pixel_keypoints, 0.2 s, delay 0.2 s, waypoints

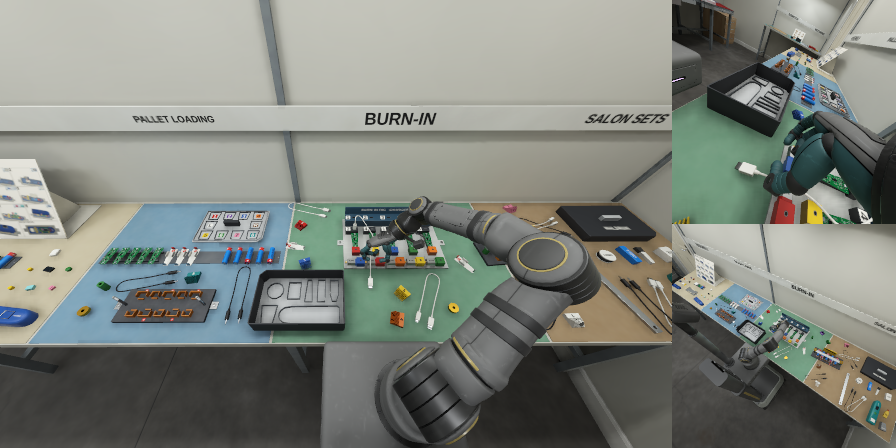R 121 120 708, -8 87 48, -99 -13 8, 16, tips 14 19 90, 14 59 92, 6 37 62. Base. Head 0 48. Camera 698, 0 -67 -74

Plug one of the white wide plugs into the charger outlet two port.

R543505567544558533530554539t500500500i500500500m500500500 B500500500
